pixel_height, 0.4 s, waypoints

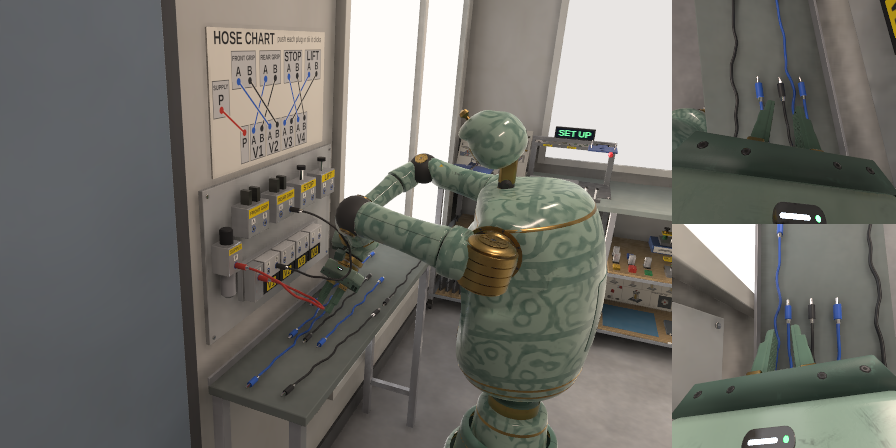R 74 684 1661, 9 79 60, 97 7 -25, 21. L -11 691 1333, -49 77 -41, -71 -8 70, 27. Base. Camera 773, 1 32 95, 100 -3 0

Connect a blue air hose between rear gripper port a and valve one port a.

R354265046503515496500 L297317046502491503500 B500500500
